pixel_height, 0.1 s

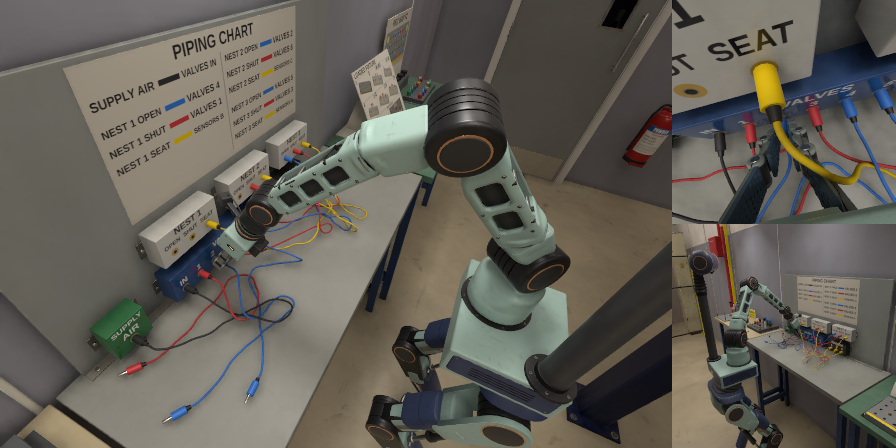R -222 635 546, -47 85 23, 43 -1 90, 13. Base. Camera 696, 5 67 74, 100 -8 0

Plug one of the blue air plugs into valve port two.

R217256061501500502487 B500500500
